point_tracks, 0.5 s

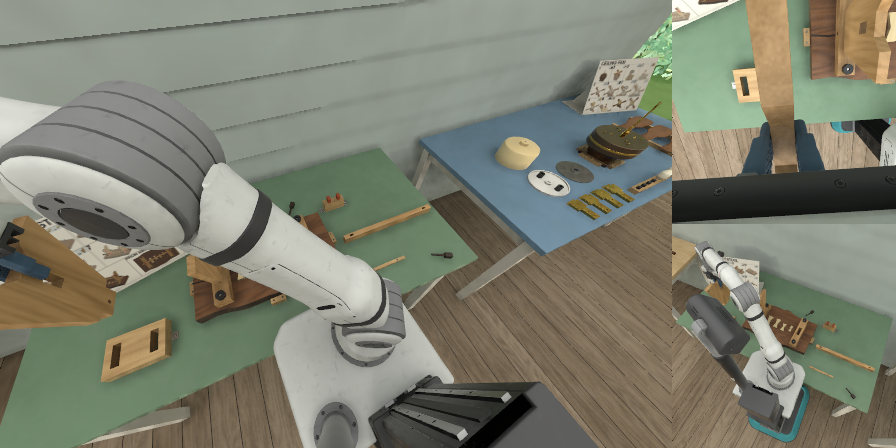R -521 86 378, -1 59 81, 92 -32 24, 20. Base. Camera 777, 0 -59 -81
0: (-78.6, 235.6, 0.281)
1: (11.9, 278.4, 0.374)
2: (41.4, 269.5, 0.383)
base: (0.000, 0.000, 0.000)

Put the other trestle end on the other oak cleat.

0: (15.5, 171.8, 0.291)
1: (87.6, 226.9, 0.386)
2: (101.7, 223.1, 0.391)
